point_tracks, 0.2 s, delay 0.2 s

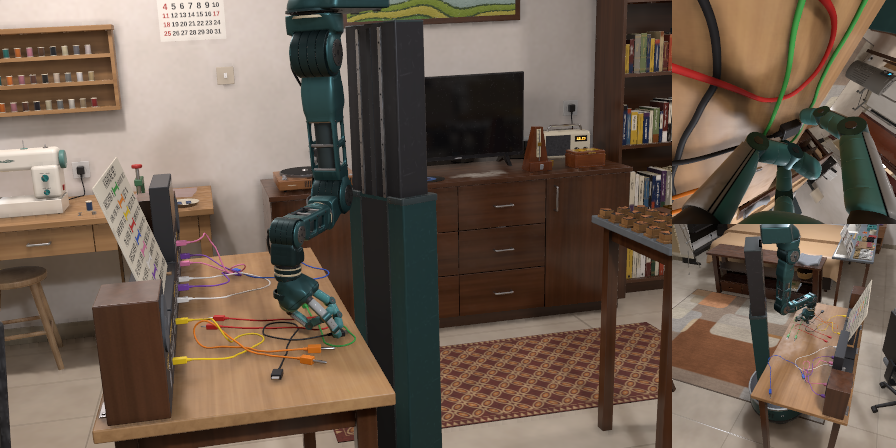R -11 238 1685, 64 76 13, 76 -61 -20, 43, tips 0 29 107, 26 15 152, -26 15 153. Base. Camera 628, -5 -97 -23
0: (294.9, 290.1, 1.670)
1: (319.2, 338.8, 1.692)
2: (340.9, 322.2, 1.679)
3: (0.000, 0.029, 0.107)
4: (0.026, 0.015, 0.152)
5: (-0.026, 0.015, 0.153)
base: (0.000, 0.000, 0.000)

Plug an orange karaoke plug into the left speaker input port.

0: (293.9, 277.6, 1.663)
1: (318.4, 326.6, 1.685)
2: (339.9, 310.1, 1.672)
3: (0.000, 0.029, 0.106)
base: (0.000, 0.000, 0.001)
